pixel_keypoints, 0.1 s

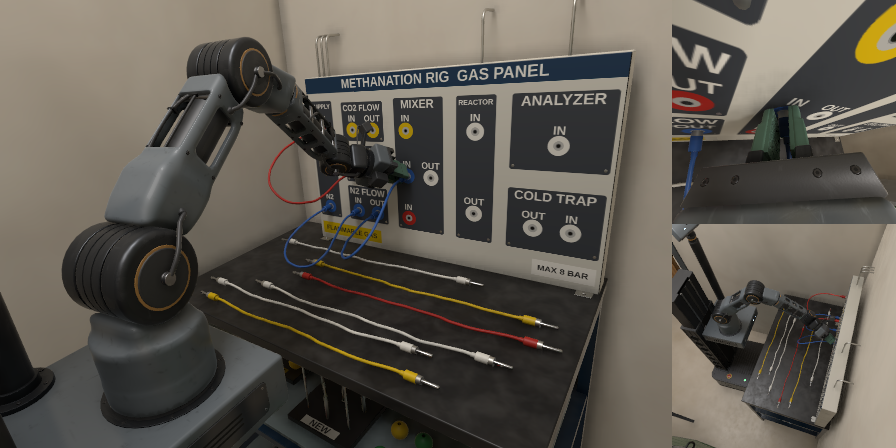R 153 -122 1020, 83 15 53, 53 -48 -70, 14. Base. Camera 485, -10 -93 -35

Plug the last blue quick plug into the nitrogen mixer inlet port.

R521407499554433505567416494 B500500500
